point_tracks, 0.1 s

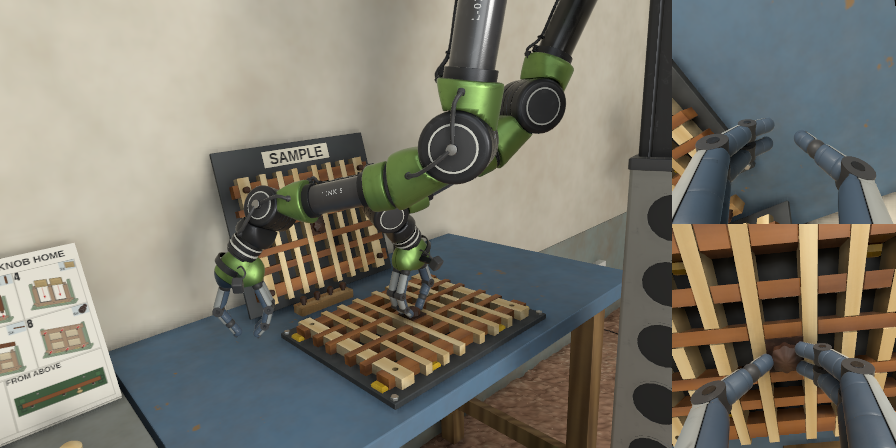R 163 174 1036, 6 97 24, -79 19 -59, 23, tips 0 -20 145, 12 20 146, -12 20 147. L -167 195 918, 8 96 26, -100 9 -3, 21, tips 0 20 145, 12 -19 147, -12 -19 146. Base. Camera 494, -8 -96 -25
0: (410.2, 251.1, 1.007)
1: (418.5, 302.2, 1.048)
2: (404.5, 308.1, 1.023)
3: (0.000, -0.020, 0.145)
4: (0.012, 0.020, 0.146)
5: (-0.012, 0.020, 0.147)
10: (238.2, 266.6, 0.887)
11: (235.5, 327.6, 0.918)
12: (257.5, 325.5, 0.919)
13: (0.000, 0.020, 0.145)
14: (0.012, -0.019, 0.147)
15: (-0.012, -0.019, 0.146)
base: (0.000, 0.000, 0.000)

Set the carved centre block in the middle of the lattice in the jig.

0: (410.3, 252.3, 1.008)
1: (416.1, 304.3, 1.044)
2: (407.0, 308.2, 1.028)
3: (0.000, -0.005, 0.140)
4: (0.012, 0.009, 0.143)
5: (-0.012, 0.007, 0.143)
10: (238.3, 266.6, 0.887)
11: (235.6, 327.5, 0.918)
12: (257.6, 325.4, 0.919)
14: (0.012, -0.018, 0.147)
15: (-0.012, -0.018, 0.146)
